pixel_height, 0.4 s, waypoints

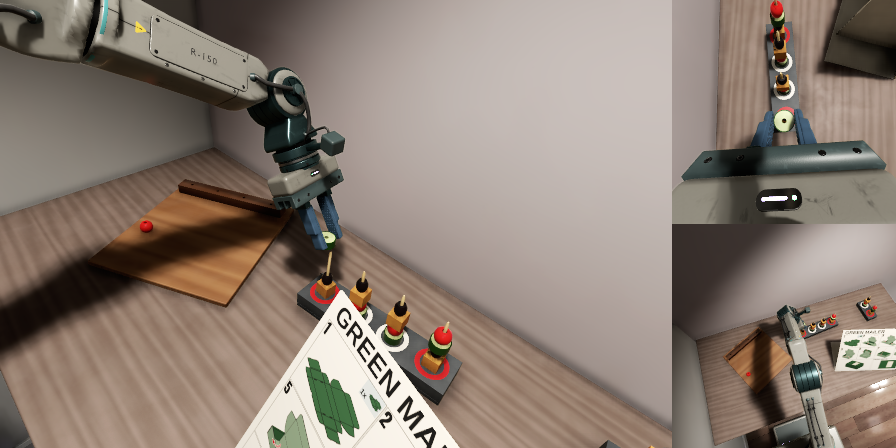R 16 388 471, 39 87 -31, -63 0 -78, 28. Base. Camera 547, 5 61 79, 100 -8 0

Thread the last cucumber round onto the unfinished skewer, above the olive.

R330245145500500500495 B500500500
